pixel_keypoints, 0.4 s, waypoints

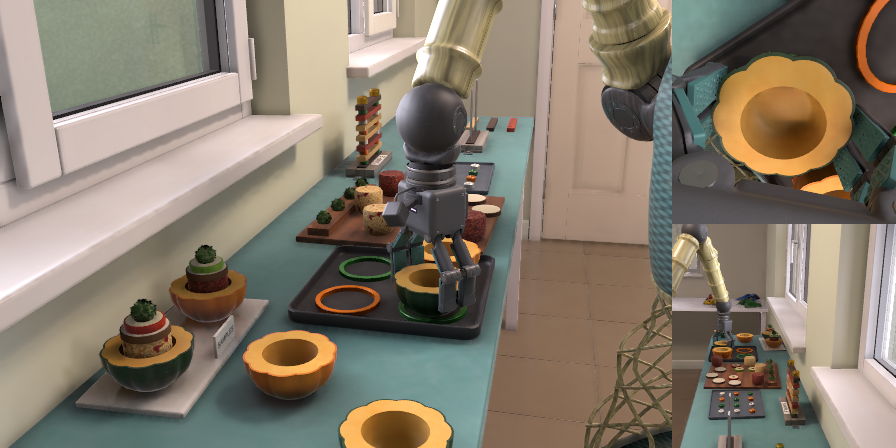R 128 87 955, 4 95 32, -47 -27 84, 100. Camera 431, -4 -95 -32

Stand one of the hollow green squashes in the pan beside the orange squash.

R594472501624625495567574506
